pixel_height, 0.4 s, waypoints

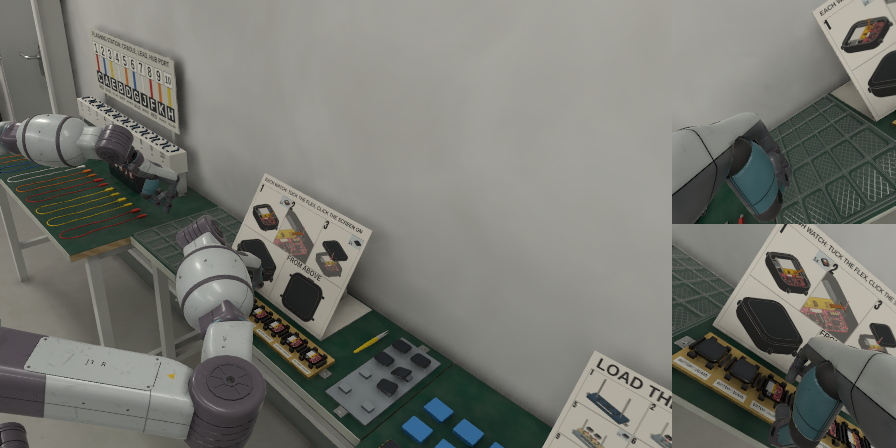R -181 823 1060, 2 100 -3, 72 0 70, 23, tips 24 28 133, 25 88 136, 8 54 93. L -466 751 1380, 0 100 0, -71 0 -71, 0, tips 30 -54 100, 26 -60 154, 8 -54 93. Base. Camera 868, 4 49 87, 100 -8 0

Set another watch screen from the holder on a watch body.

R281322046500498500499t500500500i500500500m500500500 L164207117500500500500t500500500i501500500m500500500 B500500500
